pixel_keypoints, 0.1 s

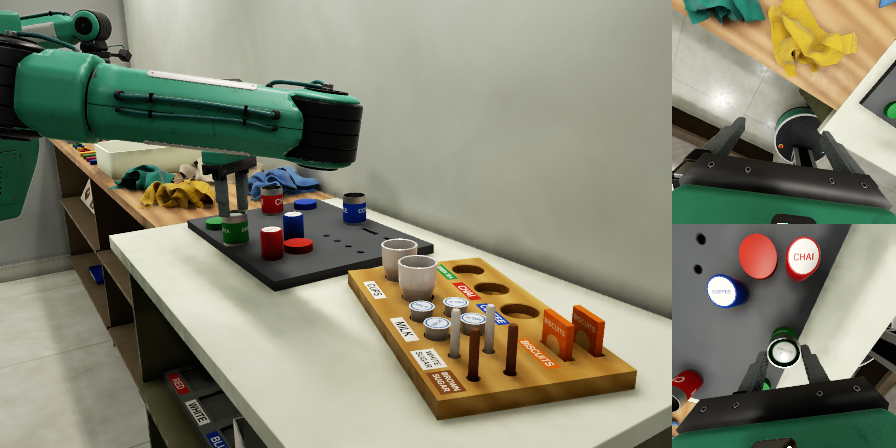R -200 -33 1157, 3 96 28, -46 26 -85, 49. L -561 -258 1427, 2 96 28, 79 15 -60, 110. Base. Camera 378, -2 -96 -28

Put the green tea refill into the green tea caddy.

R392379500408464502385476497 L262263500283342500254338500 B500500500
